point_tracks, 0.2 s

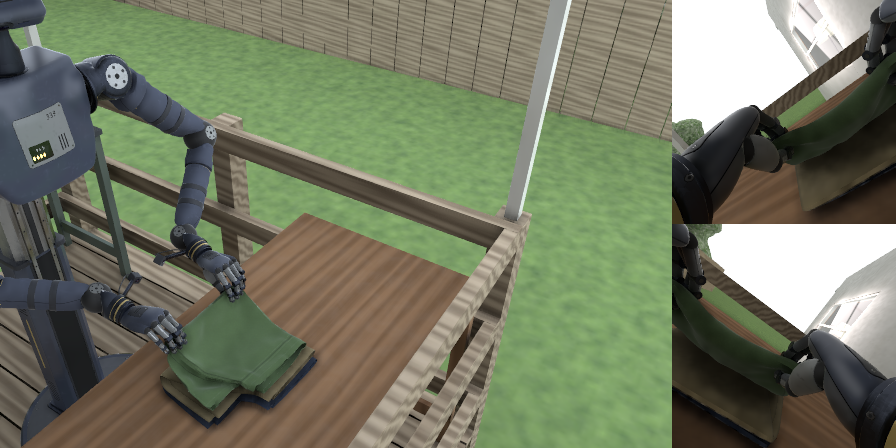R -378 283 1481, 59 76 26, 70 -33 -63, 5, tips 17 41 123, 21 61 126, 4 60 125, -12 56 122, -28 56 109. L -275 190 1612, 45 89 9, -59 22 78, 4, tips 17 -41 123, 21 -60 125, 4 -59 125, -12 -57 122, -28 -56 109. Base. Camera 1224, 2 -81 -59
0: (143.1, 304.8, 1.450)
1: (174.0, 342.4, 1.489)
2: (179.6, 340.3, 1.473)
3: (0.017, 0.041, 0.123)
4: (0.021, 0.061, 0.126)
5: (0.004, 0.060, 0.125)
6: (-0.012, 0.056, 0.122)
7: (-0.028, 0.056, 0.109)
10: (207.8, 255.3, 1.601)
11: (227.4, 296.6, 1.621)
12: (231.5, 295.4, 1.603)
13: (0.017, -0.041, 0.123)
14: (0.021, -0.060, 0.125)
15: (0.004, -0.059, 0.125)
16: (-0.012, -0.057, 0.122)
17: (-0.028, -0.056, 0.109)
base: (0.000, 0.000, 0.000)

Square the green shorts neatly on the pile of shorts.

0: (145.6, 301.0, 1.434)
1: (176.4, 339.2, 1.474)
2: (181.2, 337.6, 1.461)
3: (0.017, 0.058, 0.116)
4: (0.020, 0.047, 0.120)
5: (0.004, 0.055, 0.123)
6: (-0.012, 0.054, 0.122)
10: (210.6, 251.4, 1.585)
11: (230.1, 293.1, 1.607)
12: (233.7, 292.3, 1.591)
13: (0.018, -0.057, 0.116)
14: (0.021, -0.048, 0.121)
15: (0.004, -0.055, 0.122)
16: (-0.012, -0.054, 0.121)
17: (-0.028, -0.057, 0.109)
